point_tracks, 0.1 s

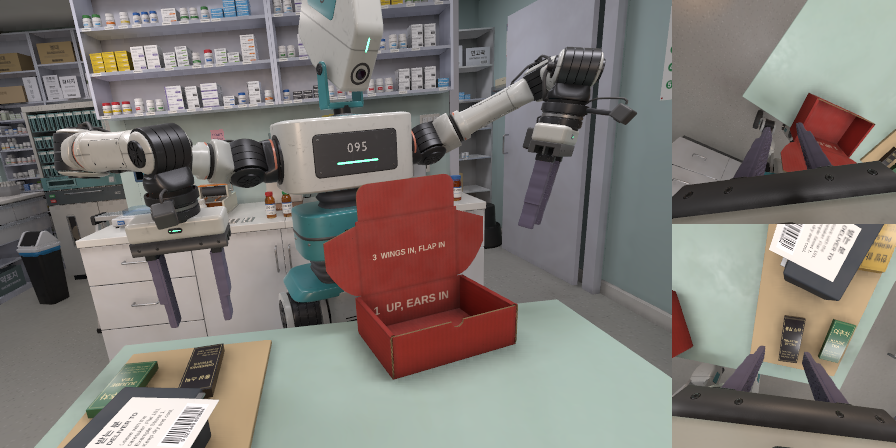R -212 141 580, 7 93 37, -99 12 -11, 69. L 358 -9 677, -14 95 29, -64 14 -75, 46. Base. Camera 1242, -9 -97 -24
0: (183.4, 243.5, 0.536)
1: (229.3, 308.4, 0.585)
2: (171.1, 316.7, 0.575)
10: (549.9, 152.4, 0.642)
11: (525.6, 220.3, 0.652)
12: (534.3, 215.8, 0.702)
base: (0.000, 0.000, 0.000)

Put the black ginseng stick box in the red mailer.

0: (172.4, 246.3, 0.538)
1: (218.4, 311.1, 0.587)
2: (160.2, 318.9, 0.578)
10: (553.2, 149.2, 0.645)
11: (529.7, 217.1, 0.652)
12: (536.4, 212.7, 0.704)
